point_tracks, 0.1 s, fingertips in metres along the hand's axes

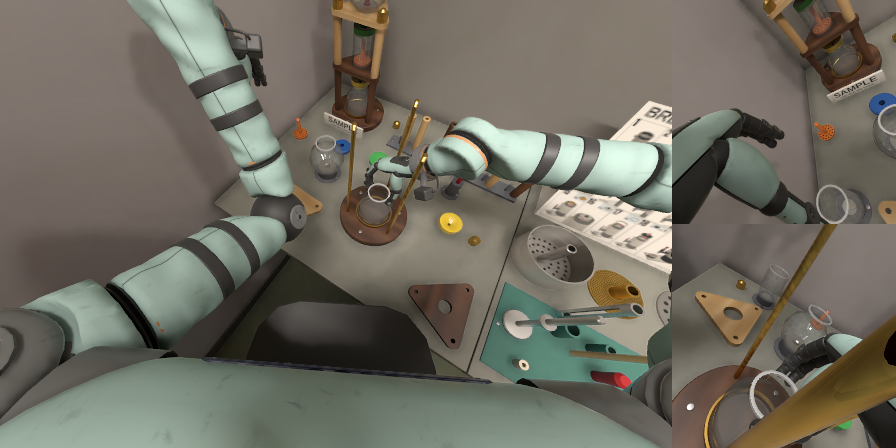R 96 -72 508, -17 56 81, -67 -67 33, 46, tips 13 9 105, 18 67 105, 3 67 105. L -155 -247 432, 1 47 88, -7 88 -47, 81, tips 13 10 103, 18 -89 104, 3 -89 105. Base. Head 4 55. Camera 1321, -1 -43 -90
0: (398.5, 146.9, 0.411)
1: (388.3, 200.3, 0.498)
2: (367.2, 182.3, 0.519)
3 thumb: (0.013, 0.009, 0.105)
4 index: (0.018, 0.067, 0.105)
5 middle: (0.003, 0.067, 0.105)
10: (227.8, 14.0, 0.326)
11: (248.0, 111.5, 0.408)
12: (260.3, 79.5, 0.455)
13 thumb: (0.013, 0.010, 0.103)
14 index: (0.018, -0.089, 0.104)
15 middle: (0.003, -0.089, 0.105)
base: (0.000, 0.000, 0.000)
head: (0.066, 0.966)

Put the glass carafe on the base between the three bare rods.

0: (398.5, 147.1, 0.411)
1: (389.1, 201.2, 0.497)
2: (366.4, 181.8, 0.520)
3 thumb: (0.013, 0.007, 0.105)
4 index: (0.018, 0.069, 0.105)
5 middle: (0.003, 0.071, 0.105)
10: (227.9, 14.0, 0.326)
11: (248.1, 111.5, 0.408)
12: (260.3, 79.5, 0.455)
